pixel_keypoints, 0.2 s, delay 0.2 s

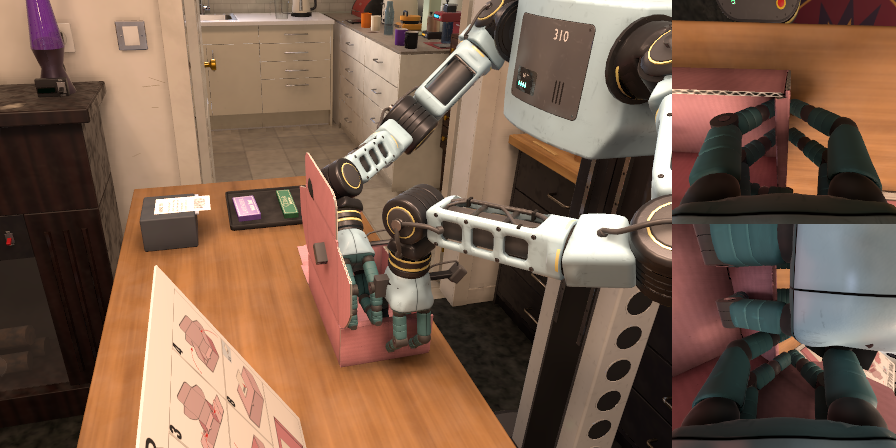R 38 139 800, 18 92 -34, 19 -37 -91, 0, tips 18 2 127, 19 11 132, -19 11 133, -19 2 127. L 99 178 839, -3 87 50, 25 49 -84, 3, tips 18 10 128, 19 -8 128, -19 -9 128, -19 10 128. Base. Camera 570, 1 -89 -45

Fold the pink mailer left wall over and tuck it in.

R509535506522650507526646507t501517488i500458469m500458468r500528477 L570580503565680505561669501t500482490i500527483m500527483r500468478 B500500500
